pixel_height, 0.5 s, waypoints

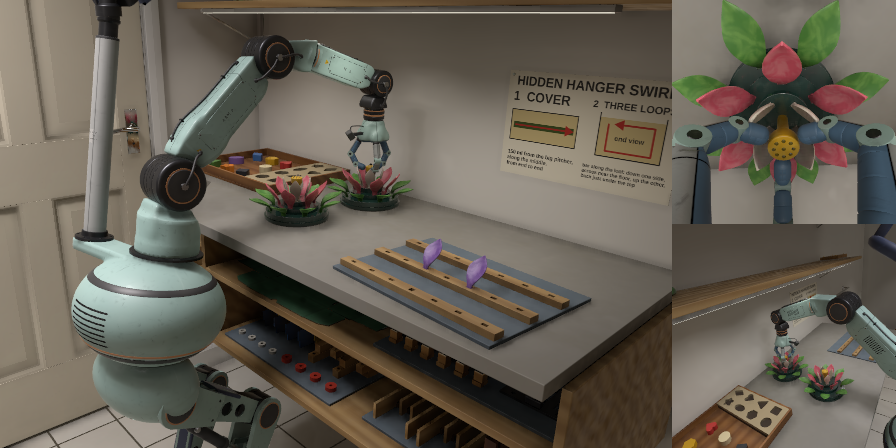R 110 400 1689, -1 100 3, -20 -3 98, 32, tips 0 -25 132, 22 11 132, -21 10 132. Base. Camera 499, 1 32 95, 100 -2 0

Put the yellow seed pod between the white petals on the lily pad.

R370165112500500500501t500500500i500501500m499502500 B500500500
